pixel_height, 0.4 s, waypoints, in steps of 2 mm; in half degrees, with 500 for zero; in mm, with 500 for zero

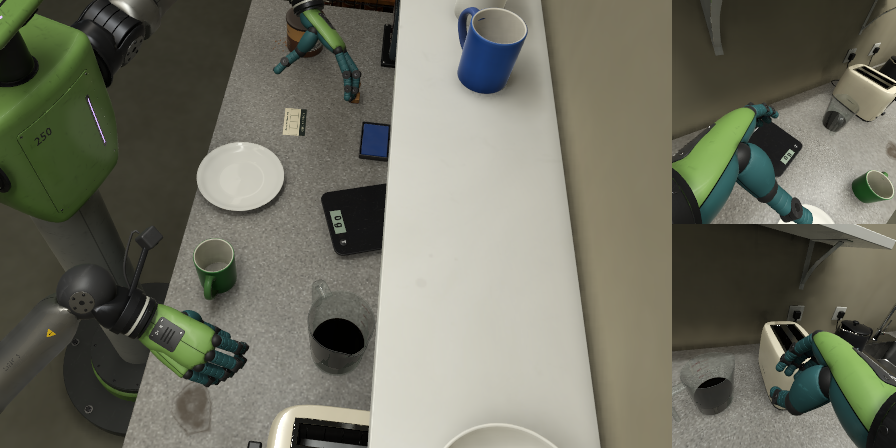R -105 860 348, 51 84 21, 71 -27 -65, 22, tips 15 27 124, 21 64 126, 4 65 125, -12 64 122, -27 67 109. L 3 817 853, -29 75 -59, -92 -5 38, 96, tips 15 26 115, 21 -120 115, 4 -121 116, -13 -122 112, -29 -118 91. Camera 2040, 5 83 55, 100 -6 0

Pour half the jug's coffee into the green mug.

R221358570516520477480t501510498i500495498m500496498r500499500l500498500 L317091594469506513500t500502499i500499500m500499500r500500500l501500500
